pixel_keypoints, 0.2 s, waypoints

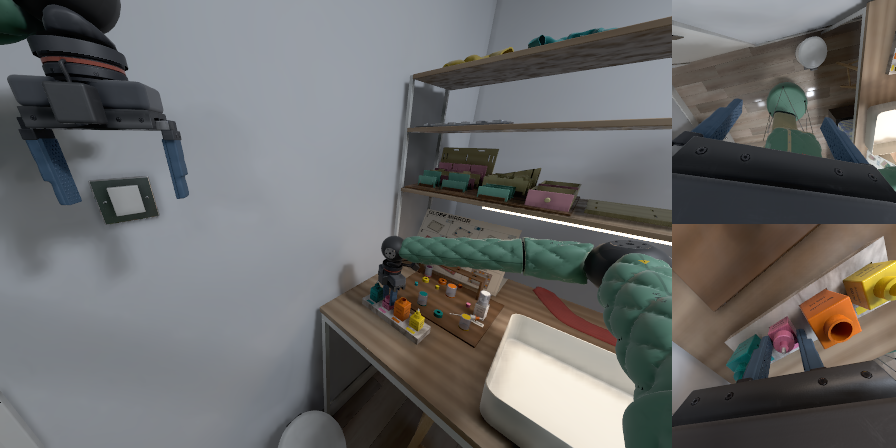R 199 279 841, 0 94 35, 32 33 -89, 35. L -268 -42 288, 0 94 35, 96 -9 26, 110. Base. Camera 626, 0 -94 -35

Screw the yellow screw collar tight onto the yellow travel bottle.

R556561492549596493557610493 L257289502349446502229454502 B500500500
